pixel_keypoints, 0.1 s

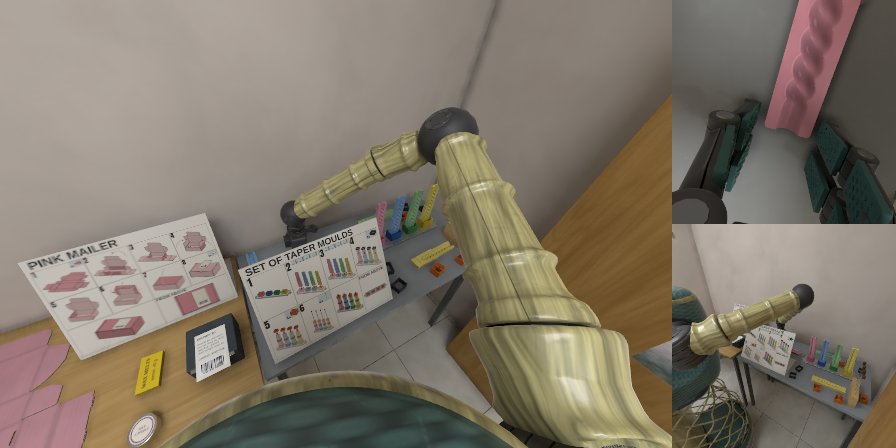R -140 137 895, 0 74 67, 32 63 -70, 51. Base. Camera 721, 0 -74 -67

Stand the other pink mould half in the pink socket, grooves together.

R461518500462542493466557507 B500500500
